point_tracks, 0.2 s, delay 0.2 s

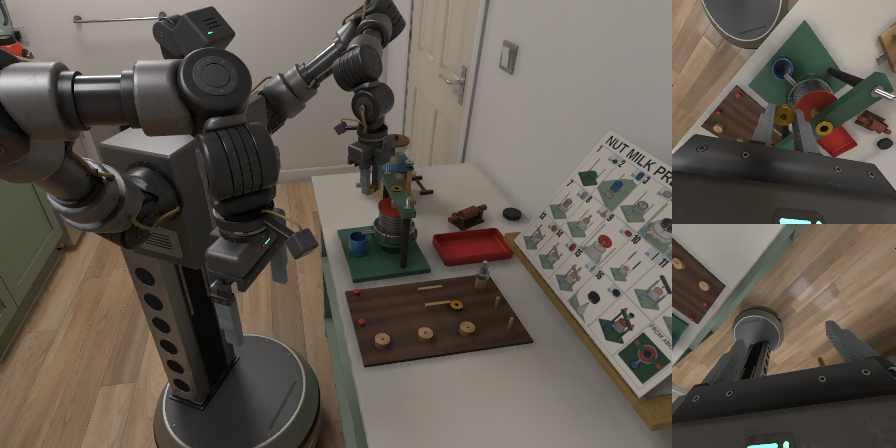R -103 105 602, 2 82 56, -37 53 -76, 110. L 84 -90 1092, 2 83 56, 74 -39 55, 25. Base. Camera 768, -2 -83 -56
0: (246.1, 227.7, 0.534)
1: (280.1, 271.6, 0.652)
2: (231.3, 337.0, 0.552)
10: (371.1, 139.6, 1.025)
11: (376.4, 182.6, 1.105)
12: (363.5, 189.1, 1.080)
base: (0.000, 0.000, 0.000)

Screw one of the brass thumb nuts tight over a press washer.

0: (245.9, 227.4, 0.535)
1: (280.0, 271.5, 0.652)
2: (231.1, 336.7, 0.553)
10: (383.8, 111.6, 1.078)
11: (384.2, 155.8, 1.152)
12: (379.7, 158.8, 1.139)
